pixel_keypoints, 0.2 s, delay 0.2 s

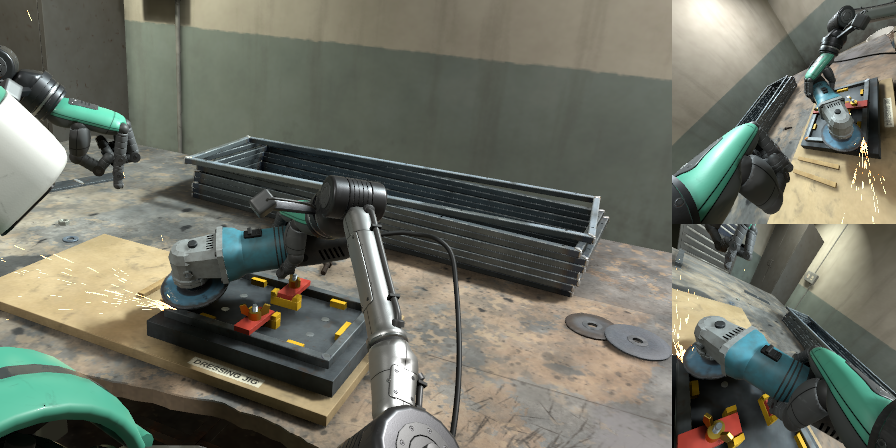R -76 58 926, -27 78 56, -28 -62 73, 21, tips 22 28 122, 20 71 124, 5 58 121, -12 64 120, -27 68 109. L -326 -65 950, 16 90 41, -93 27 -23, 0, tips 21 -44 80, 18 -45 124, 6 -44 74, -10 -40 66, -23 -38 60. Base. Camera 500, 7 -93 -35

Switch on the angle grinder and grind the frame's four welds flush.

R464456492446563499441545488t500535485i501479494m500499500r500500500l501498500 L257317499276436499289431499t500500500i499498500m500500500r500500500l500500500 B500500500
